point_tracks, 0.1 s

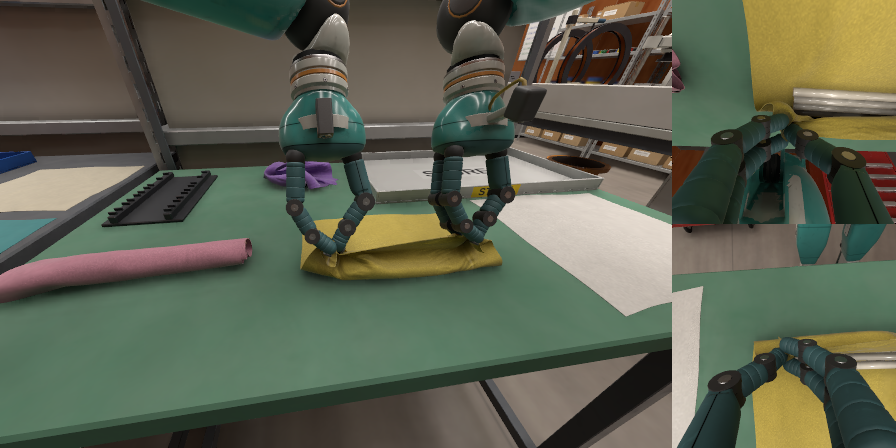R 163 6 287, 6 99 10, -99 7 -11, 0, tips 0 -5 146, 12 4 147, -12 6 148. L -6 17 265, 7 99 9, 99 -8 11, 0, tips 0 9 145, 12 -3 146, -12 -2 146. Base. Head -9 31. Camera 202, 0 -85 -52
0: (471.1, 123.5, 0.274)
1: (478.9, 227.0, 0.288)
2: (463.3, 228.2, 0.286)
3: (0.000, -0.005, 0.146)
4: (0.012, 0.004, 0.147)
5: (-0.012, 0.006, 0.148)
10: (321.1, 125.9, 0.254)
11: (338.1, 237.3, 0.266)
12: (320.1, 238.8, 0.264)
13: (0.000, 0.009, 0.145)
14: (0.012, -0.003, 0.146)
15: (-0.012, -0.002, 0.146)
base: (0.000, 0.000, 0.000)
head: (-0.149, 0.549)

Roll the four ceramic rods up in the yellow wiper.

0: (459.6, 129.2, 0.295)
1: (471.3, 225.9, 0.302)
2: (456.1, 227.2, 0.300)
3: (0.000, 0.007, 0.140)
4: (0.012, -0.006, 0.142)
5: (-0.012, -0.006, 0.142)
10: (320.7, 131.3, 0.274)
11: (336.5, 235.3, 0.281)
12: (319.5, 236.7, 0.278)
13: (0.000, -0.002, 0.141)
14: (0.012, 0.004, 0.143)
15: (-0.012, 0.005, 0.143)
